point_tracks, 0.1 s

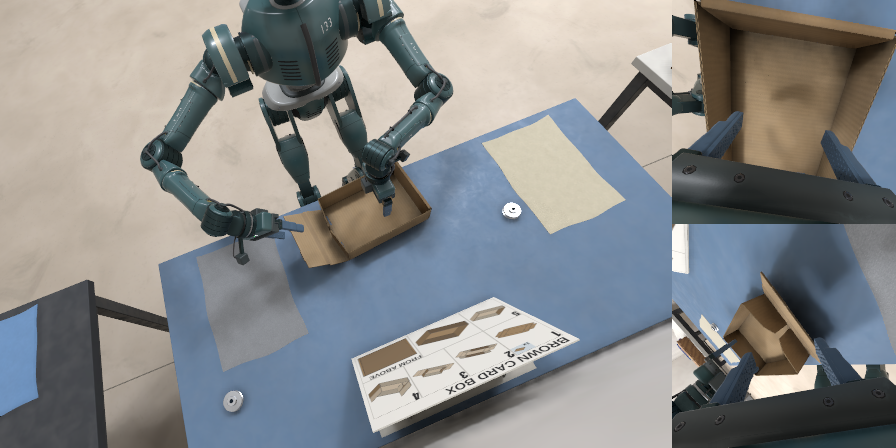R -126 21 957, 72 14 68, -69 24 69, 75. L 124 -77 1023, 12 42 90, 37 82 -43, 100. Base. Camera 1776, -11 -42 -90
0: (249.7, 224.7, 0.876)
1: (299.5, 226.8, 0.925)
2: (278.7, 234.6, 0.990)
10: (377.2, 174.2, 0.915)
11: (386.5, 213.1, 0.997)
12: (369.1, 180.7, 1.049)
base: (0.000, 0.000, 0.000)

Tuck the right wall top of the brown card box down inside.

0: (244.2, 233.2, 0.884)
1: (294.1, 230.2, 0.930)
2: (275.4, 240.9, 0.996)
10: (374.9, 179.0, 0.928)
11: (385.3, 216.3, 1.012)
12: (365.4, 185.3, 1.062)
